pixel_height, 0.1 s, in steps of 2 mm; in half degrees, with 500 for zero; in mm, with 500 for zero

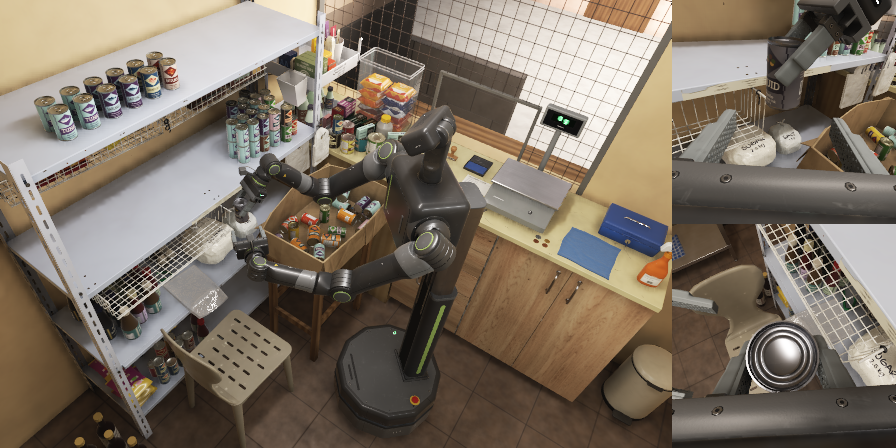R -270 1260 1331, -54 77 -34, -53 -1 85, 52. L -231 1286 1236, -31 13 94, 95 0 31, 90. Camera 2436, 5 70 71, 100 -7 0

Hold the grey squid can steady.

R241213588499491500490 L244226573500500500500
